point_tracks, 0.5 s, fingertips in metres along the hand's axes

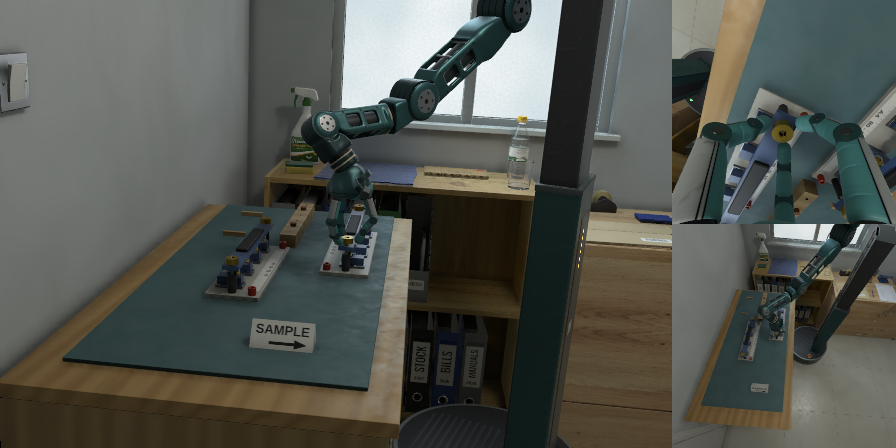R 24 27 1591, -5 96 28, -98 -10 16, 34, tips 0 -25 152, 22 12 152, -22 12 152. Base. Camera 1409, 5 -96 -27
0: (348.7, 182.0, 1.558)
1: (357.7, 236.5, 1.587)
2: (333.7, 234.1, 1.596)
3 thumb: (0.000, -0.025, 0.152)
4 index: (0.022, 0.012, 0.152)
5 middle: (-0.022, 0.012, 0.152)
base: (0.000, 0.000, 0.000)

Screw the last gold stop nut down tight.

0: (349.0, 181.7, 1.558)
1: (358.7, 235.5, 1.592)
2: (333.7, 234.5, 1.591)
4 index: (0.023, 0.012, 0.152)
